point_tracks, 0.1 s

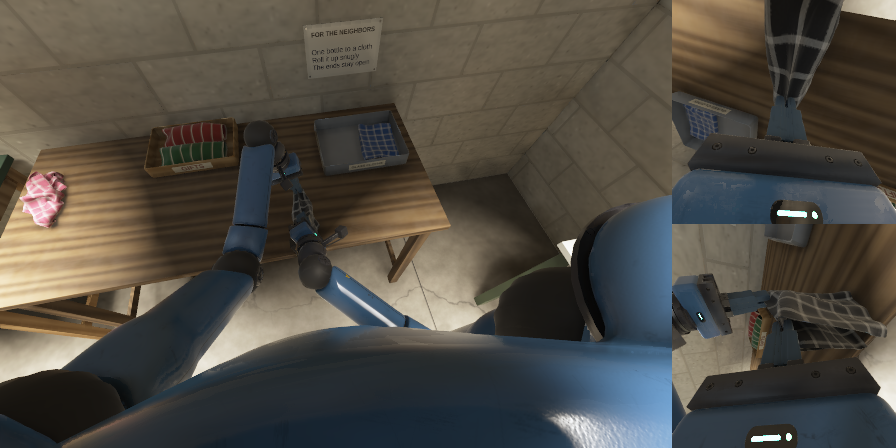R -95 -16 756, -23 -54 81, 50 65 57, 3. L -122 -112 819, 26 42 87, -95 29 14, 2. Base. Camera 850, 0 -48 -88
0: (307.9, 242.5, 0.659)
1: (299.4, 214.7, 0.749)
2: (304.0, 220.0, 0.762)
10: (278.8, 163.0, 0.714)
11: (292.5, 187.9, 0.820)
12: (299.1, 185.7, 0.817)
base: (0.000, 0.000, 0.000)

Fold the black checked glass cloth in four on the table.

0: (307.0, 238.9, 0.639)
1: (298.7, 211.1, 0.730)
2: (302.9, 216.0, 0.742)
10: (277.1, 157.5, 0.694)
11: (291.8, 183.6, 0.800)
12: (297.9, 181.6, 0.797)
